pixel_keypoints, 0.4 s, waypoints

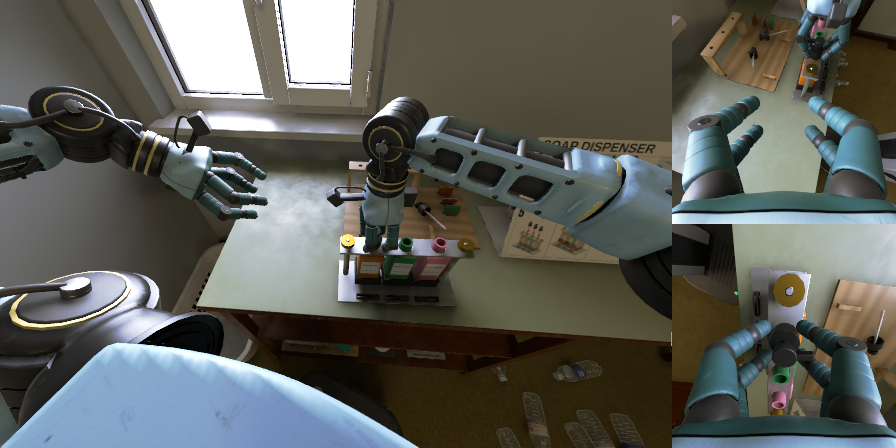R 77 28 456, 1 65 76, -5 -76 65, 25, tips 19 -21 131, 19 21 131, -19 20 131, -19 -20 131. L -147 -55 410, 75 28 60, 22 75 -62, 50, tips 19 33 131, 19 -33 131, -19 -33 131, -19 33 131. Base. Camera 532, 0 -64 -77

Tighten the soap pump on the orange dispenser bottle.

R547454506538532509536509500t500504500i500496500m500497500r500503500 L341409500t500500500i500500500m500499500r500500500 B500500501
